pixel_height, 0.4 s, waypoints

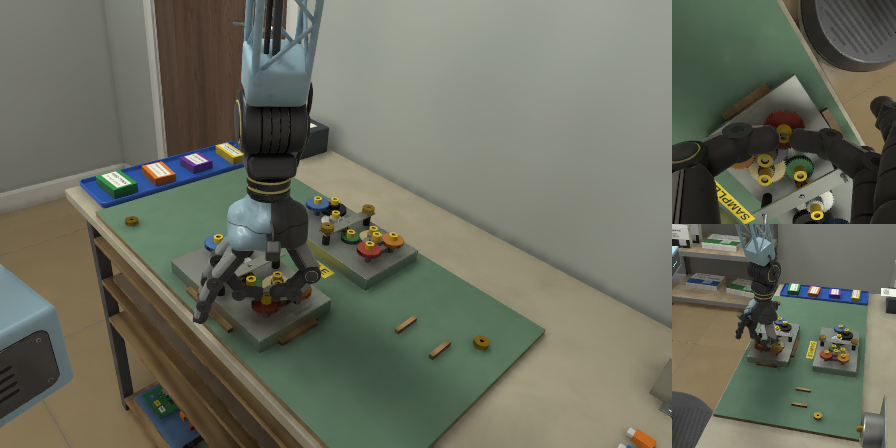R -54 522 591, 2 100 -10, -99 1 -12, 9, tips 0 -17 155, 30 95 176, 0 15 157, -30 95 176. Camera 596, 5 54 84, 99 -10 0

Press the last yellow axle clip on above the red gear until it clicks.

R265295078500500501491t500518491i500500500m500471484r500500500
